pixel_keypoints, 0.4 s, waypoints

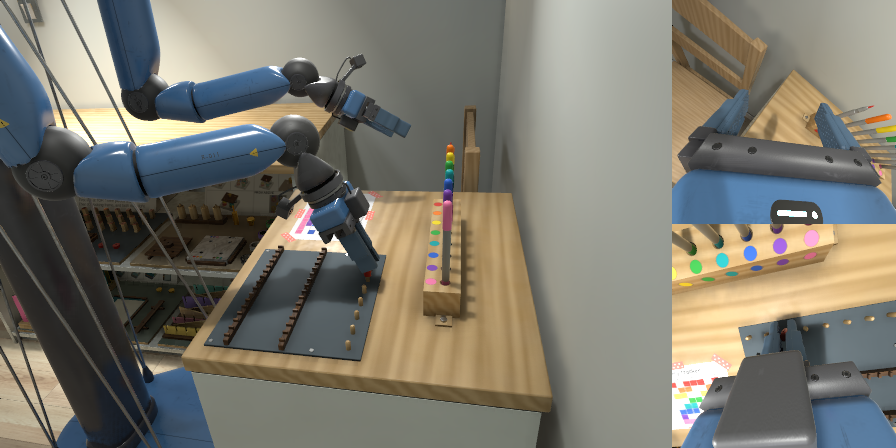R 51 58 779, 50 80 33, -22 49 -84, 11. L 125 -199 1016, 88 42 22, 15 19 -97, 94. Base. Camera 1273, -9 -87 -48

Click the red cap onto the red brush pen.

R495379471534472467532481478 L508316499 B500500500
